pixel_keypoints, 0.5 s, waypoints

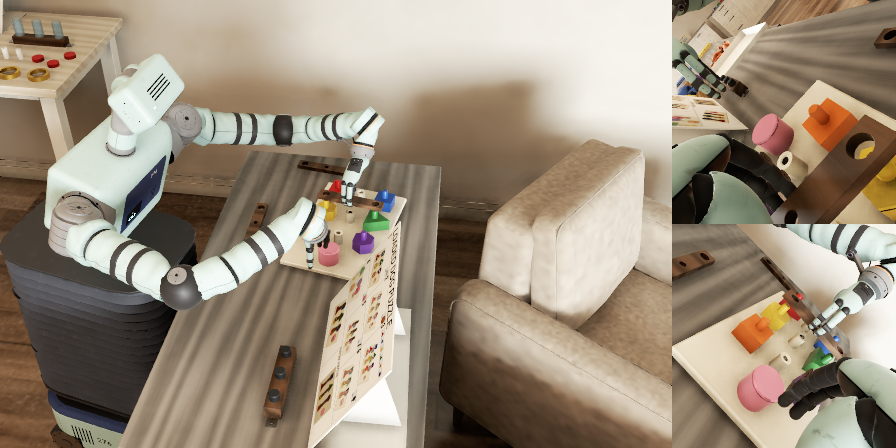R -46 69 1739, -1 79 62, 31 -58 75, 64, tips 13 1 105, 18 77 105, 3 78 106. L 37 -68 1970, -1 78 62, 33 -58 74, 24, tips 13 -20 104, 18 -57 105, 3 -57 105. Base. Camera 1260, 1 -78 -62

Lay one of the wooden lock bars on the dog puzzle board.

R479482500472560498485525502t500500500i500500500m500500500 L513414507514466504510475509t502479493i499514496m500508497 B500500500
